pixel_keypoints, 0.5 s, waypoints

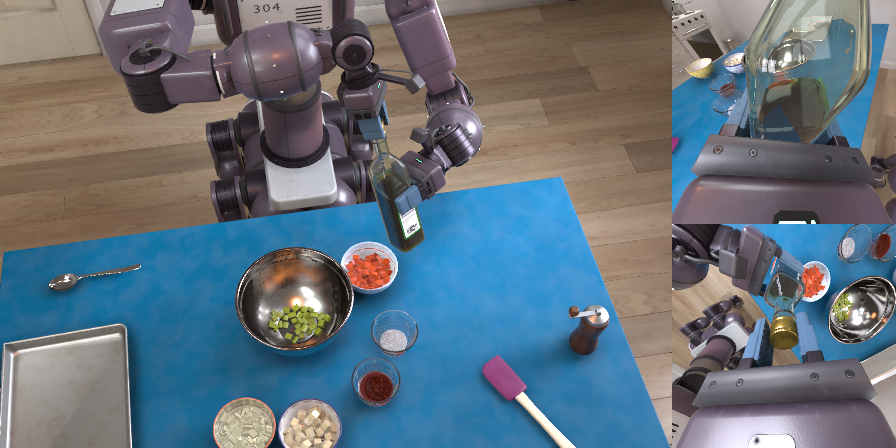R 73 -179 1473, 27 72 64, -23 69 -69, 31. L 108 -53 1578, -75 61 -26, -58 -41 70, 61. Camera 1431, -2 -57 -82

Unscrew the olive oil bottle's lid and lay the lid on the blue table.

R507244483526326475523335490 L597404499542448497565469502
